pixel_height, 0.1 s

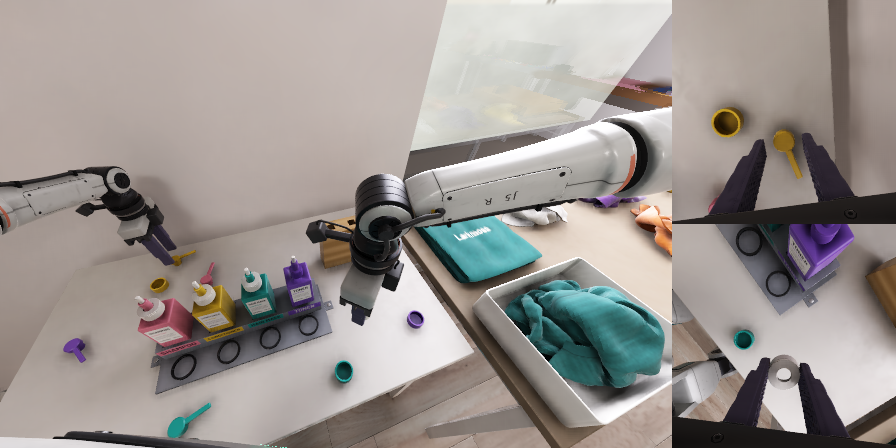R 52 427 196, 0 100 0, 42 0 91, 36. L -500 536 413, 0 100 0, -36 0 93, 47. Base. Camera 587, 0 70 71, 100 0 0

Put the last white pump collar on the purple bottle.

R345288196500457500496 L168253051 B500500500
